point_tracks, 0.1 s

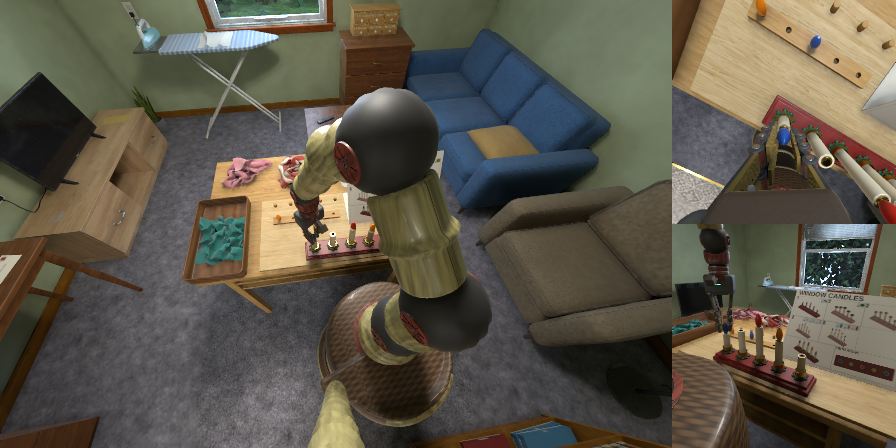R -89 47 875, 0 52 86, 76 -55 34, 20. Camera 925, 0 -52 -85
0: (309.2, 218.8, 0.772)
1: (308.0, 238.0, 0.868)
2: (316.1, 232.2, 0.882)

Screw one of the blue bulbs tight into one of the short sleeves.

0: (309.1, 218.4, 0.773)
1: (307.7, 235.7, 0.874)
2: (316.3, 234.3, 0.877)
